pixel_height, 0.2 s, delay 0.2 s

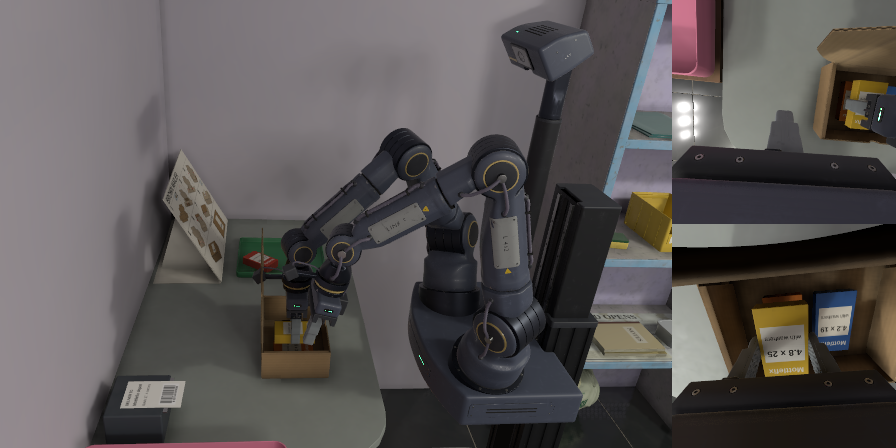R -40 830 1146, 0 100 0, -10 0 100, 55. L -4 727 982, -26 97 -3, -11 0 99, 0. Base. Camera 908, 3 43 90, 100 -7 0

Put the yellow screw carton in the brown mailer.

R293340046500500500511 L308336182 B500500500
